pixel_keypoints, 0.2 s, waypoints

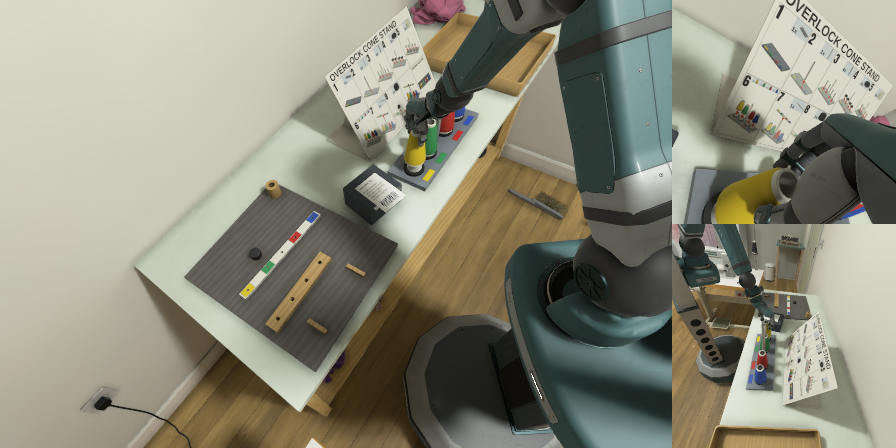R 213 -236 946, 13 54 83, -31 -77 55, 35, tips 15 20 125, 21 71 125, 3 70 126. Base. Camera 1636, -11 -54 -83

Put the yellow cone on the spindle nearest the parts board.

R581321520581382522575368513t500506499i500497499m500497499 B500500500
